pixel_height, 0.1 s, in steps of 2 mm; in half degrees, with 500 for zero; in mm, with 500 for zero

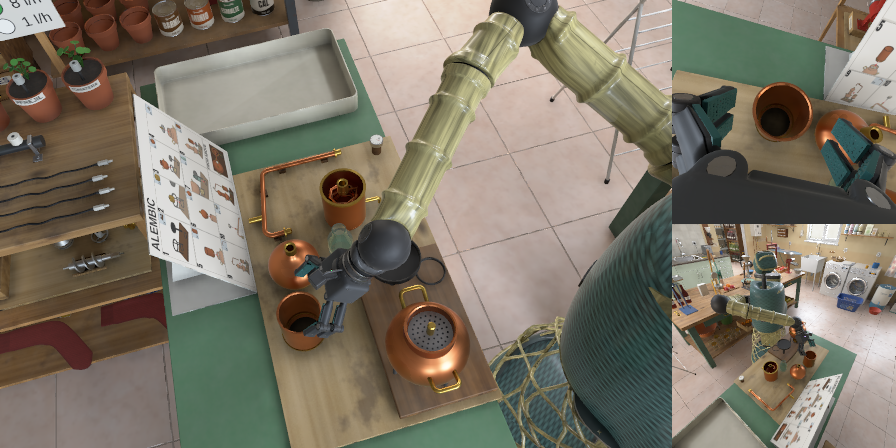R -112 976 426, -61 78 -10, -17 -1 99, 112. Camera 1903, -5 85 53, 100 6 0

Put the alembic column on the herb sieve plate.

R303309451499499500501
